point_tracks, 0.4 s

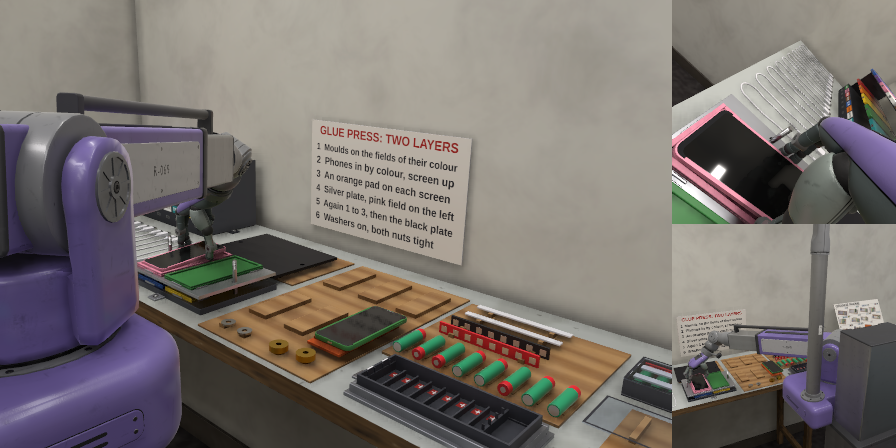R -278 49 1230, 3 94 33, -74 -20 64, 67, tips 15 6 122, 24 88 123, 6 88 123, -8 29 64, -17 31 56. Base. Camera 1237, 2 -96 -27
0: (188.9, 189.4, 1.191)
1: (208.4, 252.5, 1.202)
2: (182.6, 242.6, 1.258)
3: (0.015, 0.006, 0.122)
4: (0.024, 0.088, 0.123)
5: (0.006, 0.088, 0.123)
6: (-0.008, 0.029, 0.064)
7: (-0.017, 0.031, 0.056)
base: (0.000, 0.000, 0.000)

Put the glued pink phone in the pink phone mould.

0: (189.0, 189.2, 1.191)
1: (208.9, 252.5, 1.201)
2: (182.1, 242.2, 1.259)
3: (0.015, 0.004, 0.122)
4: (0.024, 0.090, 0.123)
5: (0.006, 0.090, 0.123)
6: (-0.009, 0.029, 0.063)
7: (-0.017, 0.031, 0.057)
